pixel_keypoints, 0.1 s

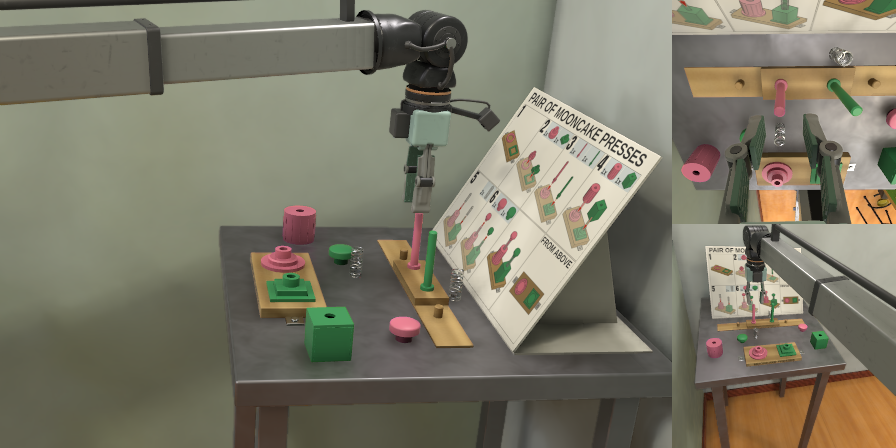R 117 -38 1284, -7 94 33, 19 34 -92, 37. Camera 512, 7 -94 -33

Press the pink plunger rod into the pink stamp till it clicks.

R593337504579449504588467504
